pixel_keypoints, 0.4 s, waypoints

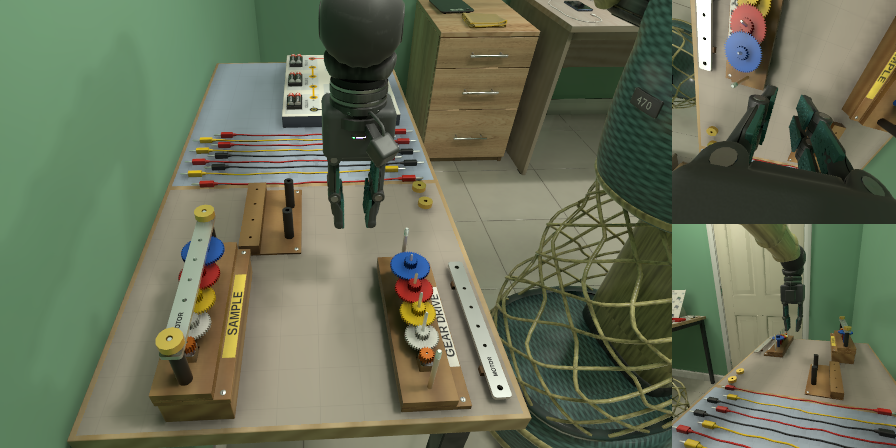R 24 -24 591, -1 77 64, -100 3 -4, 28. Camera 499, 1 -76 -65

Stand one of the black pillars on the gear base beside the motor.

R444362654465467635434468635
